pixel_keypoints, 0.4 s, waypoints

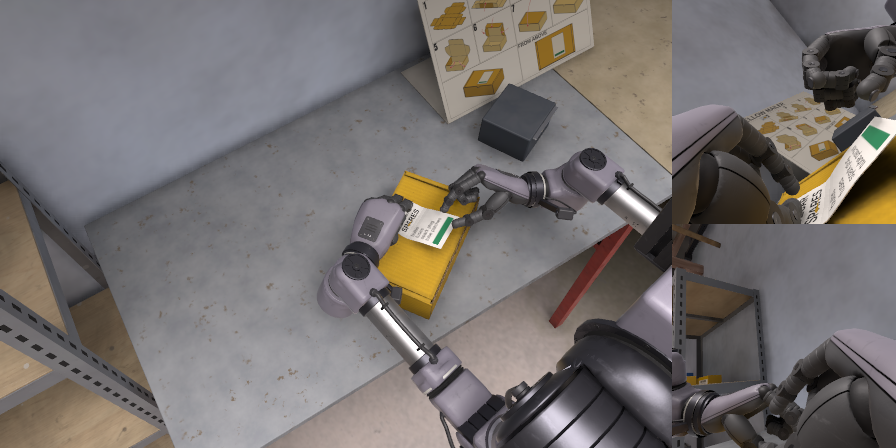R 206 -19 1024, -79 60 15, -61 -73 -31, 12, tips 15 27 125, 22 65 126, 5 43 74, -11 40 66, -27 37 59. L 124 -18 1087, 38 -20 91, -27 91 31, 0, tips 17 -42 121, 22 -61 125, 5 -44 74, -11 -40 66, -27 -38 60. Base. Camera 1028, -8 -50 -86

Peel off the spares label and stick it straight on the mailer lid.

R666414478615485507605471493t500500500i500500500m500500500r500500500l500500500 L547511512561514517570470506t492545503i500500500m500500500r500501500l500500500 B500500500
